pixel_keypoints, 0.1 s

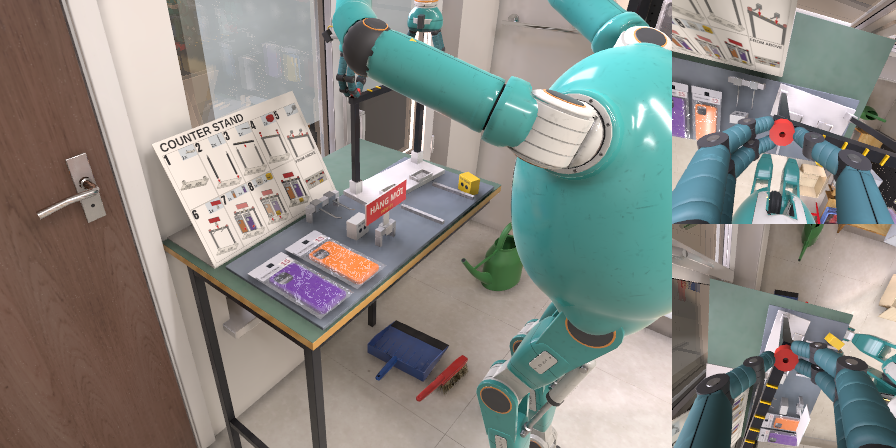R 230 -423 1351, 3 83 56, 91 21 -36, 18, tips 0 -18 145, 12 16 146, -12 18 146. L 47 -323 1213, 3 83 56, 52 -49 70, 17, tips 0 17 145, 12 -19 146, -12 -15 146. Base. Camera 713, -3 -83 -55

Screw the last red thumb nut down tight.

R588191500581261500588263500t500515494i500489496m500487495 L518220499522296493516299506t500483493i500515495m500512496 B500500500
